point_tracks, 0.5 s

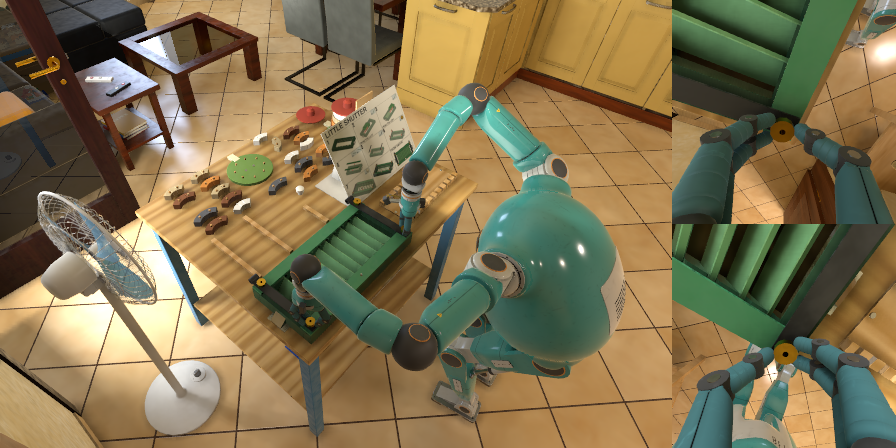R 226 12 1390, 0 67 74, 10 -74 67, 20, tips 0 -19 145, 12 19 147, -12 17 147. L -68 263 1164, 1 67 74, 92 28 -27, 21, tips 0 19 145, 12 -17 147, -12 -20 147. Base. Camera 1122, 0 -67 -74
0: (409.0, 200.6, 1.301)
1: (404.4, 231.3, 1.377)
2: (404.3, 222.3, 1.404)
3: (0.000, -0.019, 0.145)
4: (0.012, 0.019, 0.147)
5: (-0.012, 0.017, 0.147)
10: (307.6, 295.2, 1.076)
11: (316.9, 321.9, 1.159)
12: (303.4, 316.8, 1.170)
13: (0.000, 0.019, 0.145)
14: (0.012, -0.017, 0.147)
15: (-0.012, -0.020, 0.147)
base: (0.000, 0.000, 0.000)

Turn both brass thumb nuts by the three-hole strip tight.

0: (409.0, 200.2, 1.303)
1: (410.6, 229.4, 1.383)
2: (398.2, 223.3, 1.401)
3: (0.000, -0.023, 0.145)
4: (0.012, 0.022, 0.147)
5: (-0.012, 0.021, 0.147)
10: (307.3, 294.9, 1.076)
11: (316.9, 313.9, 1.175)
12: (302.8, 323.9, 1.155)
13: (0.000, 0.022, 0.145)
14: (0.012, -0.022, 0.147)
15: (-0.012, -0.023, 0.147)
